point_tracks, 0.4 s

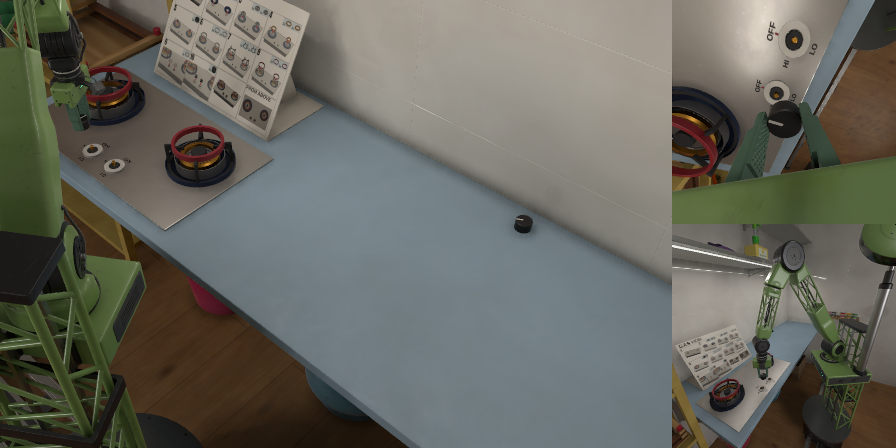R -628 -247 1833, 0 71 70, -14 69 -71, 38. Base. Camera 2077, 0 -72 -70
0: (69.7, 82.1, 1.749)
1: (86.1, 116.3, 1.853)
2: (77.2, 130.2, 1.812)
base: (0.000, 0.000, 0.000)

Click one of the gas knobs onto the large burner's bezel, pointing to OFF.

0: (78.7, 99.2, 1.801)
1: (91.4, 136.0, 1.892)
2: (88.4, 140.8, 1.878)
